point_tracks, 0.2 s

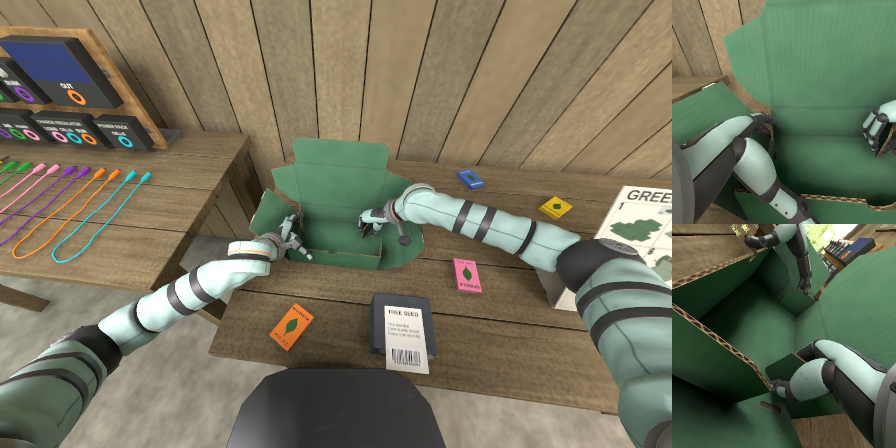R 96 24 665, 0 55 84, -90 -37 23, 0, tips 15 35 104, 18 48 105, 3 45 104. L -75 37 603, 63 28 72, 32 75 -57, 81, tips 13 31 89, 22 -108 91, 1 -103 94. Base. Head 0 44. Camera 557, 0 -61 -79
0: (373.2, 206.4, 0.564)
1: (370.5, 232.2, 0.663)
2: (364.2, 229.7, 0.667)
3: (0.015, 0.035, 0.104)
4: (0.018, 0.048, 0.105)
5: (0.003, 0.045, 0.104)
10: (269.4, 224.2, 0.516)
11: (311.9, 252.1, 0.574)
12: (302.5, 222.6, 0.631)
13: (0.013, 0.031, 0.089)
14: (0.022, -0.108, 0.091)
15: (0.001, -0.103, 0.094)
base: (0.000, 0.000, 0.000)
head: (0.001, 0.766)

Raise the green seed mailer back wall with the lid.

0: (373.1, 207.4, 0.568)
1: (372.0, 233.7, 0.665)
2: (362.9, 230.1, 0.672)
3: (0.015, 0.027, 0.104)
4: (0.018, 0.054, 0.105)
5: (0.003, 0.051, 0.104)
10: (270.5, 225.3, 0.521)
11: (312.5, 253.1, 0.577)
12: (303.3, 223.8, 0.636)
13: (0.014, 0.031, 0.089)
14: (0.018, -0.110, 0.090)
15: (0.007, -0.095, 0.097)
